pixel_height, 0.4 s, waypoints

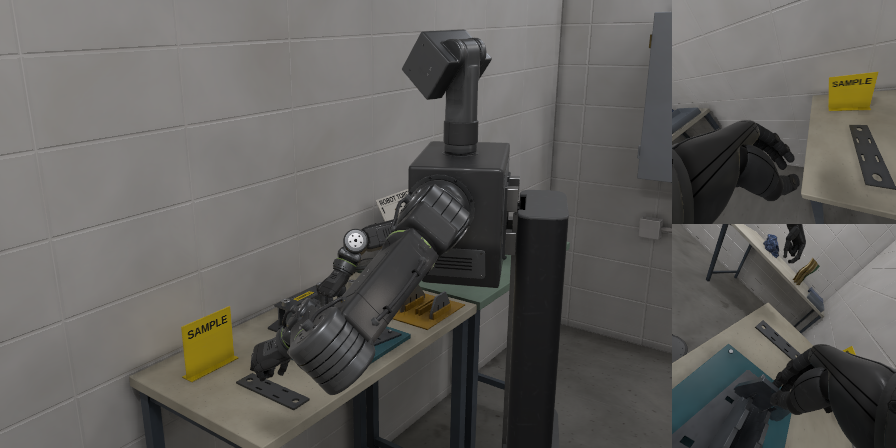R -26 749 1637, -3 100 0, -68 -3 -73, 1, tips 13 33 105, 20 46 106, 6 47 105, -8 36 47, -18 35 43. L -146 680 1220, 5 89 44, 100 -1 -10, 14, tips 13 -26 104, 20 -52 105, 5 -52 105, -9 -33 56, -18 -33 50. Base. Camera 870, -1 29 96, 100 3 0

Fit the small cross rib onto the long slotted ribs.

R333316115500500500499t503516494i498491497m499494497r500499500l500500500 L273370190500500500501t500500500i500499500m500500500r500500500l500500500 B500500500
